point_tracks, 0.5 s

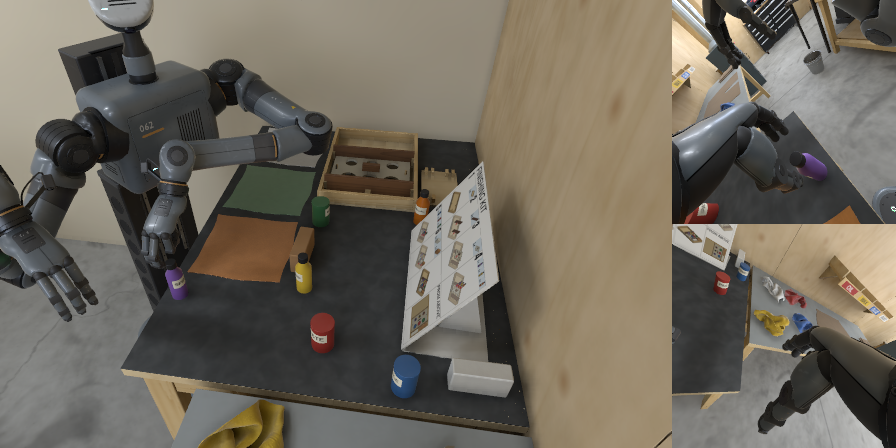R -490 116 807, -1 77 64, 78 40 -47, 96, tips 17 -13 122, 29 106 123, 6 107 125, -18 107 121. L -394 61 1021, -2 77 64, 23 -62 75, 62, tips 17 -8 124, 27 -86 125, 6 -86 125, -13 -40 67. Base. Camera 1679, 1 -77 -64
0: (40.7, 237.3, 0.731)
1: (52.7, 271.9, 0.835)
2: (84.3, 301.7, 0.780)
3: (0.017, -0.013, 0.122)
4: (0.029, 0.106, 0.123)
5: (0.006, 0.107, 0.125)
6: (-0.018, 0.107, 0.121)
10: (152.3, 208.6, 0.945)
11: (174.0, 238.1, 1.052)
12: (155.6, 261.5, 0.991)
13: (0.017, -0.008, 0.124)
14: (0.027, -0.086, 0.125)
15: (0.006, -0.086, 0.125)
16: (-0.013, -0.040, 0.067)
base: (0.000, 0.000, 0.000)

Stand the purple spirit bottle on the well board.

0: (40.8, 237.4, 0.731)
1: (52.8, 272.0, 0.835)
2: (84.4, 301.7, 0.780)
10: (154.4, 214.3, 0.954)
11: (175.6, 243.0, 1.062)
12: (157.4, 266.5, 1.000)
13: (0.017, -0.007, 0.124)
14: (0.027, -0.085, 0.125)
